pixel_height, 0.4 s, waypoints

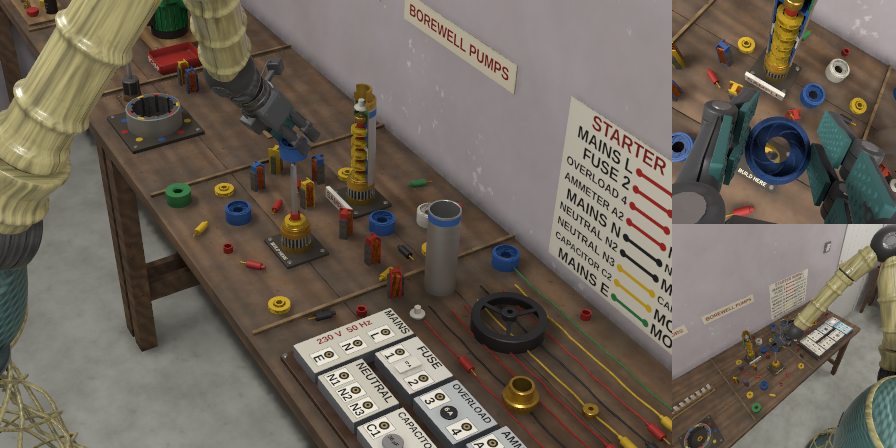R -80 988 1617, 43 79 43, 70 0 -71, 51. Base. Camera 1248, 0 59 80, 100 1 0

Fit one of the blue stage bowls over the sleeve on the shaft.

R296180157500500500490 B500500500
